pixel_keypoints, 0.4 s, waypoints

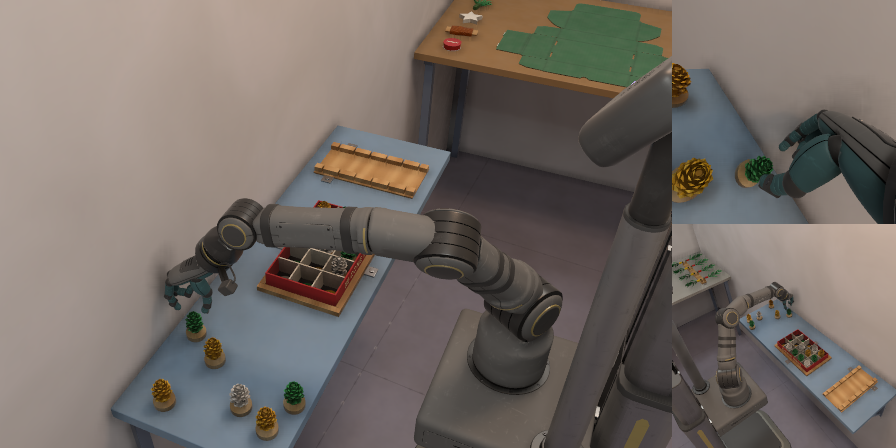R -249 141 1204, 0 76 65, -99 -9 12, 23, tips 13 15 105, 12 63 106, 6 37 62. Base. Camera 966, 0 -76 -65

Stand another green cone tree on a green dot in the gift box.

R347559512370636512343631512t500500500m500500500 B500500500
